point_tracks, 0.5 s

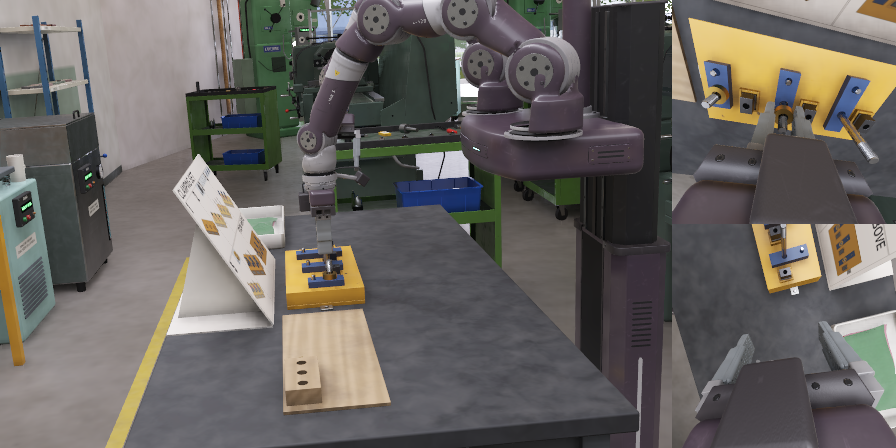R -3 -143 1844, 0 97 -26, -100 0 0, 94. L -23 45 1581, 6 97 23, -8 -23 97, 27. Base. Camera 506, -6 -97 -24
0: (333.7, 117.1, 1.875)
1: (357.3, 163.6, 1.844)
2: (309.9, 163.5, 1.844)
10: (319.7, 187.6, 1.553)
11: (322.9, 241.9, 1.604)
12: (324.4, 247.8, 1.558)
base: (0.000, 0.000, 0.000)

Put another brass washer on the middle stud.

0: (333.7, 117.0, 1.875)
1: (357.3, 163.6, 1.844)
2: (309.9, 163.5, 1.844)
10: (319.9, 194.1, 1.556)
11: (323.2, 248.6, 1.603)
12: (324.4, 253.6, 1.566)
